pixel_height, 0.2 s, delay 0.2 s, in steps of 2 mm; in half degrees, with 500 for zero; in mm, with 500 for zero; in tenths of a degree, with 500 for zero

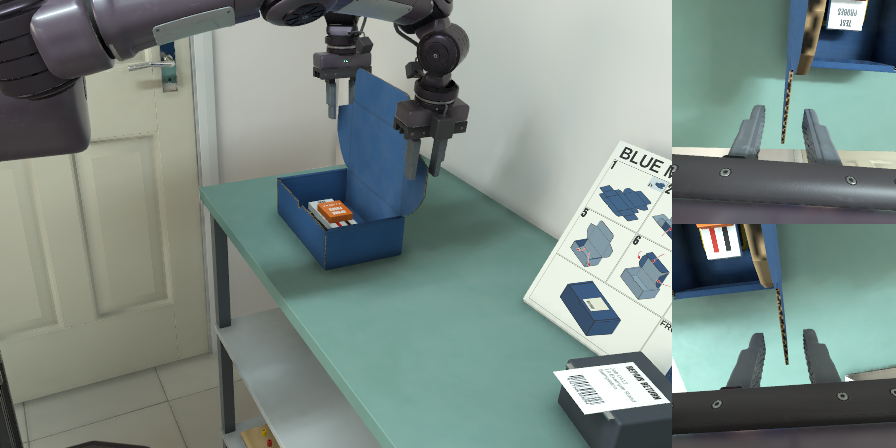R 163 430 1030, -4 99 10, 92 0 40, 35. L 30 430 1325, 4 99 -9, -92 0 -40, 35. Base. Camera 1470, 2 46 89, 100 -4 0

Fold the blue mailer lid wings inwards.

R421168520 L340111520 B500500500
